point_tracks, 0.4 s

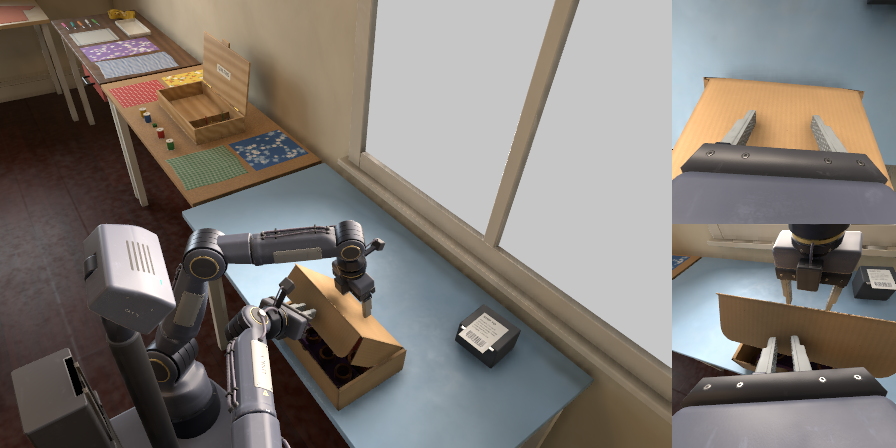R -70 205 1131, 45 1 89, 82 38 -42, 20. L 50 195 1217, 9 71 70, 58 53 -62, 80. Base. Camera 1070, 3 -78 -63
0: (276.4, 318.5, 1.024)
1: (298.4, 306.3, 1.139)
2: (311.8, 314.0, 1.122)
10: (351.4, 269.5, 1.134)
11: (367.1, 312.8, 1.186)
12: (343.0, 288.1, 1.248)
base: (0.000, 0.000, 0.000)

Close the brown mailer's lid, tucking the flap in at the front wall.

0: (279.9, 318.7, 1.031)
1: (301.3, 306.7, 1.147)
2: (314.8, 314.3, 1.130)
